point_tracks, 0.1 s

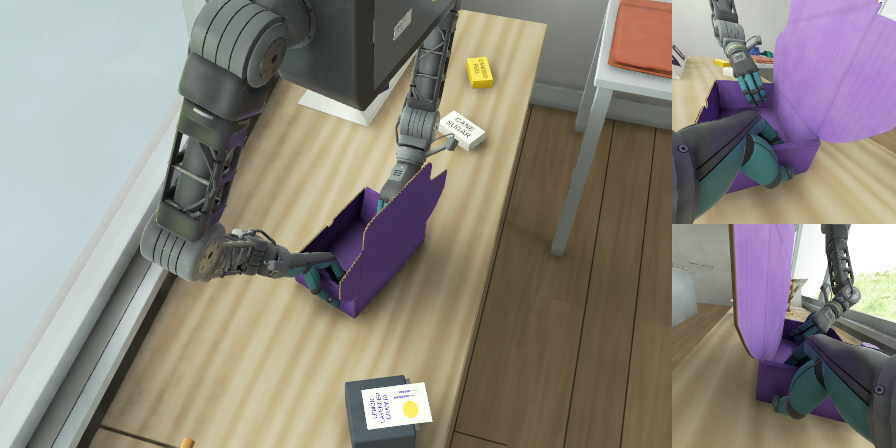R 153 8 1805, 20 89 41, -69 42 -59, 27, tips 15 28 123, 21 69 125, 4 72 125, -13 74 121. L 7 147 1700, 52 80 28, -67 59 -45, 5, tips 14 -35 124, 21 -54 125, 4 -55 124, -12 -55 120. Base. Camera 1455, -2 -62 -78
0: (398.0, 174.9, 1.756)
1: (414.4, 222.0, 1.819)
2: (400.1, 231.4, 1.791)
3: (0.015, 0.028, 0.123)
4: (0.021, 0.069, 0.125)
5: (0.004, 0.072, 0.125)
6: (-0.013, 0.074, 0.121)
10: (306.3, 248.9, 1.667)
11: (334.2, 300.6, 1.695)
12: (342.5, 292.8, 1.706)
13: (0.014, -0.035, 0.124)
14: (0.021, -0.054, 0.125)
15: (0.004, -0.055, 0.124)
16: (-0.012, -0.055, 0.120)
base: (0.000, 0.000, 0.000)

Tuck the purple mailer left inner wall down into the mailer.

0: (391.9, 179.2, 1.747)
1: (412.1, 221.5, 1.818)
2: (398.4, 233.4, 1.793)
4: (0.021, 0.068, 0.125)
5: (0.005, 0.072, 0.125)
6: (-0.013, 0.073, 0.121)
10: (303.3, 253.3, 1.675)
11: (334.1, 303.8, 1.698)
12: (340.7, 297.4, 1.707)
13: (0.017, -0.054, 0.116)
14: (0.020, -0.045, 0.121)
15: (0.004, -0.053, 0.123)
16: (-0.013, -0.056, 0.121)
